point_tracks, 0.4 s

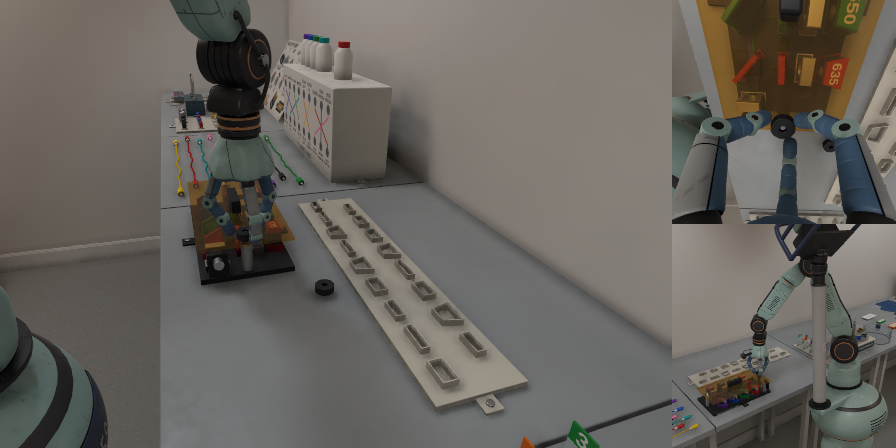R -140 8 695, -3 90 43, 99 9 -11, 32, tips 0 -25 146, 17 12 145, -18 20 146. Base. Camera 393, 3 -90 -43
0: (240.1, 153.3, 0.643)
1: (228.6, 226.6, 0.698)
2: (261.2, 229.5, 0.692)
3: (0.000, -0.025, 0.146)
4: (0.017, 0.012, 0.145)
5: (-0.018, 0.020, 0.146)
base: (0.000, 0.000, 0.000)

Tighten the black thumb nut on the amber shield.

0: (239.6, 153.4, 0.643)
1: (229.5, 233.2, 0.678)
2: (259.0, 223.1, 0.712)
4: (0.021, 0.012, 0.146)
5: (-0.020, 0.018, 0.146)
